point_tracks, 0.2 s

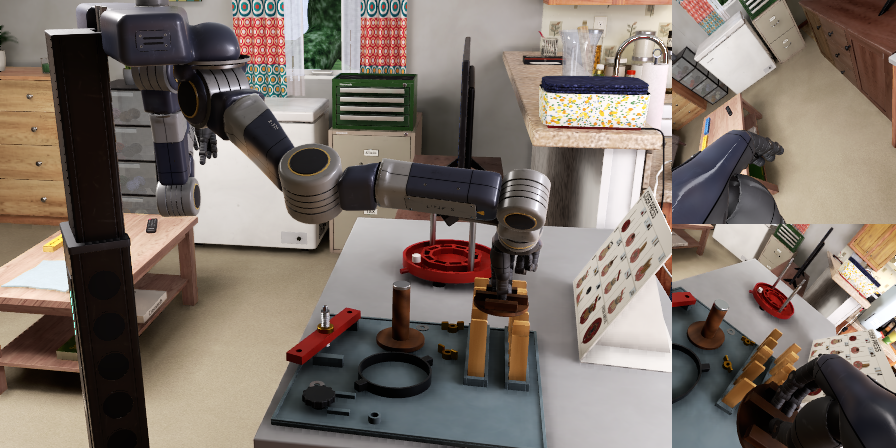R 270 108 1213, 2 91 41, 20 -40 89, 7, tips 15 36 124, 24 58 125, 6 58 125, -10 43 56, -22 42 51. L -342 -179 1994, 4 97 23, -7 24 -97, 96, tips 15 12 123, 21 -106 124, 4 -106 125, -13 -107 122, -28 -104 102. Base. Camera 715, -1 -95 -32
0: (506.4, 222.3, 1.164)
1: (501.2, 293.9, 1.201)
2: (501.2, 285.9, 1.225)
3: (0.015, 0.036, 0.124)
4: (0.024, 0.058, 0.125)
5: (0.006, 0.058, 0.125)
6: (-0.010, 0.043, 0.056)
7: (-0.022, 0.042, 0.051)
10: (203.2, 110.5, 1.966)
11: (201.7, 159.1, 1.938)
12: (211.8, 152.6, 2.051)
13: (0.015, 0.012, 0.123)
14: (0.021, -0.106, 0.124)
15: (0.004, -0.106, 0.125)
16: (-0.013, -0.107, 0.122)
17: (-0.028, -0.104, 0.102)
base: (0.000, 0.000, 0.000)

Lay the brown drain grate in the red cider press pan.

0: (506.0, 212.9, 1.163)
1: (500.8, 283.8, 1.203)
2: (501.3, 278.0, 1.221)
3: (0.016, 0.052, 0.119)
4: (0.022, 0.050, 0.122)
5: (0.006, 0.050, 0.122)
7: (-0.021, 0.041, 0.052)
10: (203.0, 110.3, 1.966)
11: (201.6, 158.9, 1.938)
12: (211.6, 152.4, 2.050)
